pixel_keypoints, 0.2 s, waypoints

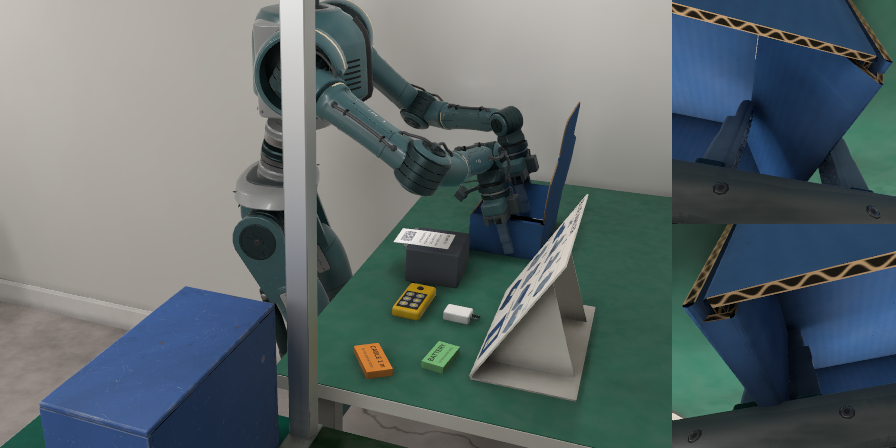R 381 50 1773, 29 92 26, 40 -36 85, 9. L 464 -50 1950, 30 92 25, 39 -36 85, 50. Base. Camera 753, 0 -92 -39

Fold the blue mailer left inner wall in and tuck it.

R656463503669542503671535500 L679402505695465503691478507 B500500500
